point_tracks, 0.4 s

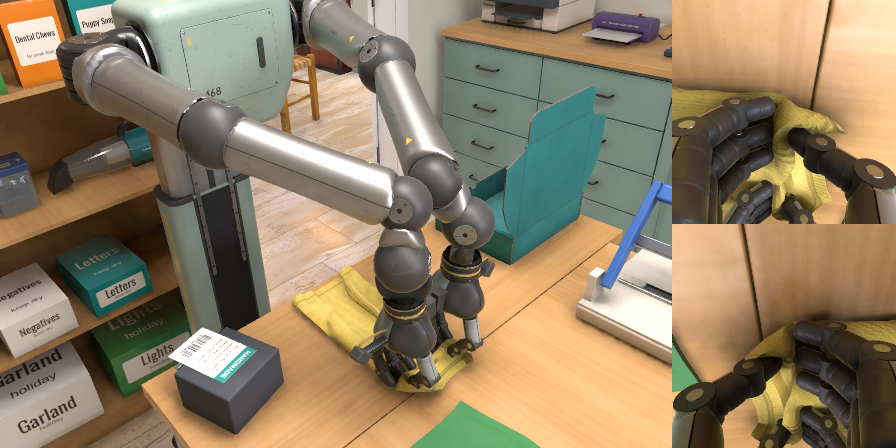R 113 237 913, 11 80 60, -65 -40 65, 9, tips 0 -11 140, 23 16 144, 0 16 144, -23 16 144. L 182 199 964, -3 86 51, 65 40 -64, 10, tips 0 12 140, 23 -16 144, 0 -16 144, -23 -15 144. Base. Camera 706, -7 -85 -52
0: (404.7, 322.2, 0.841)
1: (414.4, 381.3, 0.903)
2: (400.9, 370.8, 0.922)
3: (0.000, -0.011, 0.140)
4: (0.023, 0.016, 0.144)
5: (0.000, 0.016, 0.144)
6: (-0.023, 0.016, 0.144)
10: (456.2, 285.4, 0.902)
11: (453.4, 349.4, 0.954)
12: (439.4, 339.7, 0.973)
13: (0.000, 0.012, 0.140)
14: (0.023, -0.016, 0.144)
15: (0.000, -0.016, 0.144)
16: (-0.023, -0.015, 0.144)
base: (0.000, 0.000, 0.000)

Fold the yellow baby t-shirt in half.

0: (403.1, 322.6, 0.845)
1: (410.9, 379.8, 0.910)
2: (401.6, 372.5, 0.923)
3: (0.000, -0.006, 0.141)
4: (0.023, 0.011, 0.145)
5: (0.000, 0.011, 0.144)
6: (-0.023, 0.011, 0.144)
10: (454.5, 285.8, 0.906)
11: (449.5, 348.1, 0.960)
12: (440.2, 341.6, 0.973)
13: (0.000, 0.006, 0.140)
14: (0.023, -0.011, 0.145)
15: (0.000, -0.011, 0.144)
16: (-0.023, -0.009, 0.144)
